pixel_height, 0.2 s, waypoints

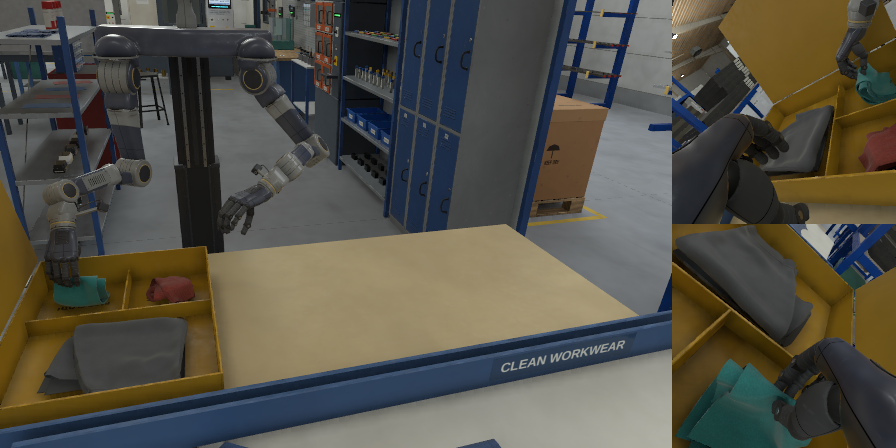R -673 712 1147, 1 100 -1, 33 -1 -95, 6, tips 13 39 123, 21 60 125, 4 61 125, -13 56 122, -28 57 109. L -261 586 1238, -28 92 -28, 65 40 64, 60, tips 15 -9 124, 21 -84 125, 4 -84 126, -12 -85 122, -27 -86 109. Base. Camera 809, 2 41 91, 100 -4 0

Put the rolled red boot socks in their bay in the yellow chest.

R075281093501500501494t503513495i500491497m501495498r500499500 L232227223500500500499t500500500i500500500m500500500r500500500l500500500 B500500500
